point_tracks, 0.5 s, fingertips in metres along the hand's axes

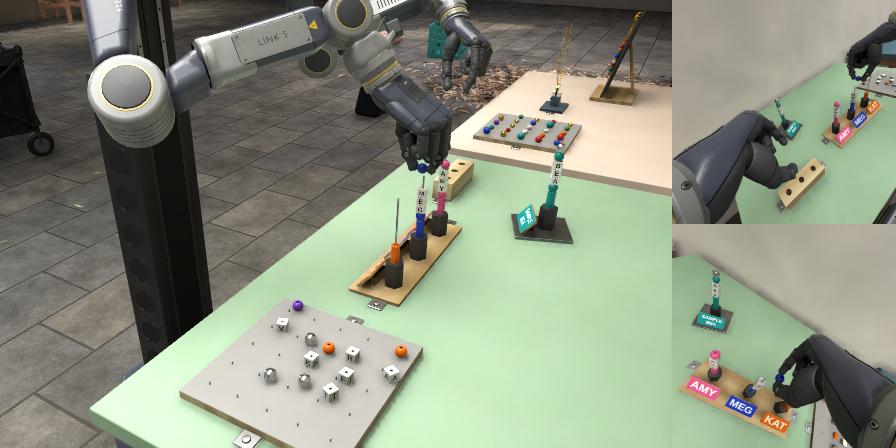R 131 -90 858, 7 82 57, 86 24 -44, 5, tips 15 32 124, 16 60 125, 6 44 73, -10 41 65, -22 39 58. L 241 -277 1132, -21 97 11, -63 -22 74, 18, tips 15 -23 124, 15 -71 126, 6 -43 74, -10 -40 66, -21 -39 59. Base. Camera 487, 0 -88 -47
0: (423.8, 86.8, 0.790)
1: (414.4, 161.7, 0.863)
2: (430.0, 164.9, 0.852)
3 thumb: (0.015, 0.032, 0.124)
4 index: (0.016, 0.060, 0.125)
5 middle: (0.006, 0.044, 0.073)
6 ring: (-0.010, 0.041, 0.065)
7 little: (-0.022, 0.039, 0.058)
10: (471.0, 22.1, 1.119)
11: (449.2, 82.9, 1.146)
12: (464.6, 83.7, 1.118)
13 thumb: (0.015, -0.023, 0.124)
14 index: (0.015, -0.071, 0.126)
15 middle: (0.006, -0.043, 0.074)
16 ring: (-0.010, -0.040, 0.066)
17 little: (-0.021, -0.039, 0.059)
base: (0.000, 0.000, 0.000)

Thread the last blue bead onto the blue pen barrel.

0: (423.9, 87.6, 0.796)
1: (415.3, 161.9, 0.870)
2: (429.5, 164.8, 0.859)
3 thumb: (0.015, 0.033, 0.124)
4 index: (0.015, 0.059, 0.125)
5 middle: (0.006, 0.043, 0.073)
7 little: (-0.021, 0.039, 0.058)
10: (470.9, 22.1, 1.118)
11: (449.2, 82.9, 1.146)
12: (464.4, 83.7, 1.117)
14 index: (0.015, -0.070, 0.125)
17 little: (-0.021, -0.039, 0.060)
